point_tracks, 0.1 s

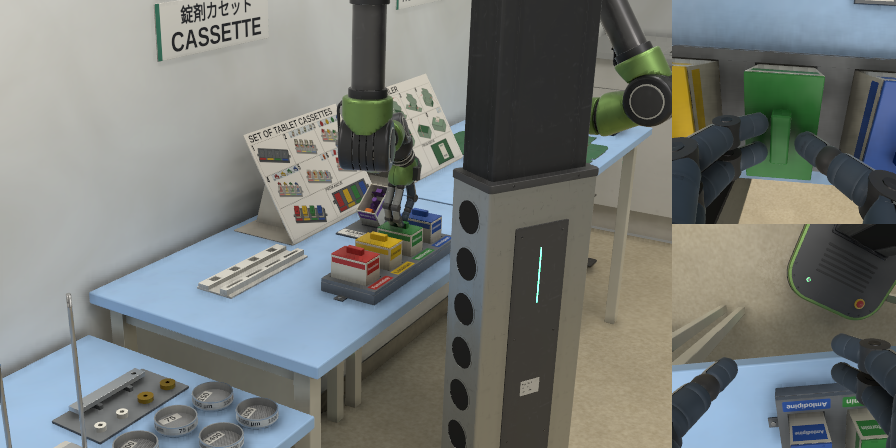R 398 -50 2168, -1 94 34, -55 28 -79, 68, tips 0 -43 145, 12 42 147, -12 42 147. L 155 -13 2199, -3 95 32, 57 -24 78, 19, tips 0 16 143, 12 -20 146, -12 -19 146. Base. Camera 860, 0 -94 -35
0: (508.5, 152.3, 2.127)
1: (512.2, 196.9, 2.202)
2: (497.1, 206.7, 2.133)
3: (0.000, -0.043, 0.145)
4: (0.012, 0.042, 0.147)
5: (-0.012, 0.042, 0.147)
10: (402.8, 168.7, 2.161)
11: (404.2, 215.5, 2.214)
12: (395.8, 219.4, 2.184)
13: (0.000, 0.016, 0.143)
14: (0.012, -0.020, 0.146)
15: (-0.012, -0.019, 0.146)
base: (0.000, 0.000, 0.000)

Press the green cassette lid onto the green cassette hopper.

0: (508.5, 152.4, 2.126)
1: (512.3, 197.0, 2.202)
2: (497.1, 206.9, 2.133)
10: (405.8, 156.6, 2.146)
11: (411.5, 202.1, 2.216)
12: (394.0, 209.8, 2.153)
13: (0.000, 0.041, 0.145)
14: (0.012, -0.041, 0.147)
15: (-0.012, -0.040, 0.147)
